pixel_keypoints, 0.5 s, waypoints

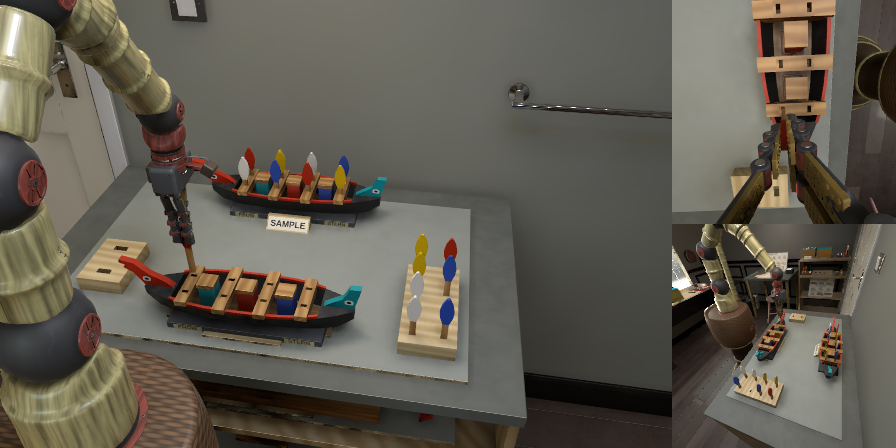R -314 19 1261, 2 81 59, -18 58 -80, 6. Base. Camera 966, -1 -81 -59

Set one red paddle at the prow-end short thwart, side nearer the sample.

R341441502352510500349518504 B500500500
